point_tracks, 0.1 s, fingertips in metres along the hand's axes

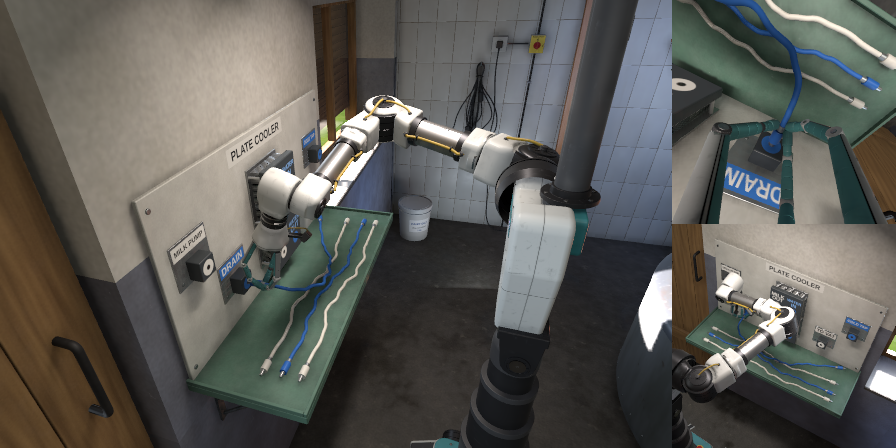R -187 154 1037, -23 78 58, -37 48 -80, 4, tips 0 -13 198, 4 4 198, 0 7 195. Base. Camera 782, -4 -86 -50
0: (267.6, 248.3, 0.967)
1: (263.8, 280.8, 1.046)
2: (259.0, 286.5, 1.027)
3 thumb: (0.000, -0.013, 0.198)
4 index: (0.004, 0.004, 0.198)
5 middle: (0.000, 0.007, 0.195)
base: (0.000, 0.000, 0.000)

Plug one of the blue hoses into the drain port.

0: (264.3, 247.5, 0.969)
1: (267.2, 272.3, 1.075)
2: (248.6, 293.9, 1.003)
3 thumb: (0.000, 0.029, 0.176)
4 index: (-0.045, -0.026, 0.162)
5 middle: (0.039, -0.023, 0.166)
